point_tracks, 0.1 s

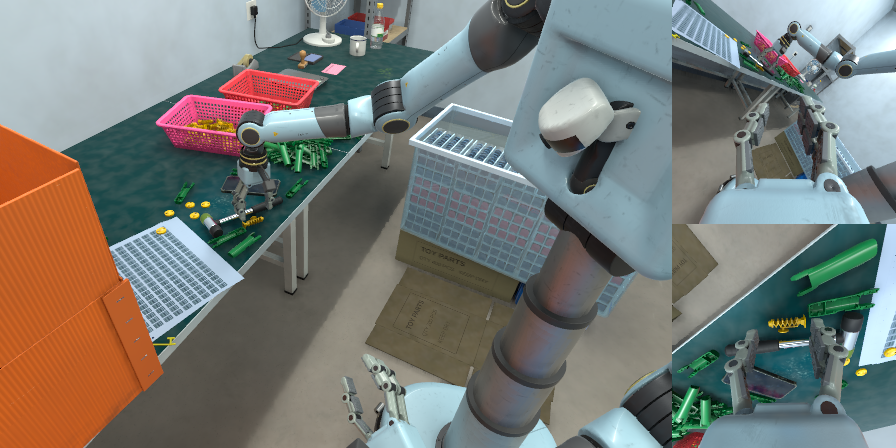R -211 -37 1128, -10 77 63, -83 28 -48, 66. L 37 224 652, -34 -61 72, 73 -65 -21, 40. Camera 744, 5 -77 -64
0: (252.9, 169.2, 1.053)
1: (268.6, 204.4, 1.148)
2: (238.1, 212.9, 1.107)
10: (394.6, 451.6, 0.566)
11: (374.8, 360.9, 0.645)
12: (345.1, 384.0, 0.658)

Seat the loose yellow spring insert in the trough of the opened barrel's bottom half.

0: (250.5, 169.9, 1.051)
1: (267.4, 204.8, 1.146)
2: (237.2, 214.4, 1.104)
10: (394.8, 451.6, 0.566)
11: (375.0, 360.9, 0.645)
12: (345.3, 383.9, 0.658)
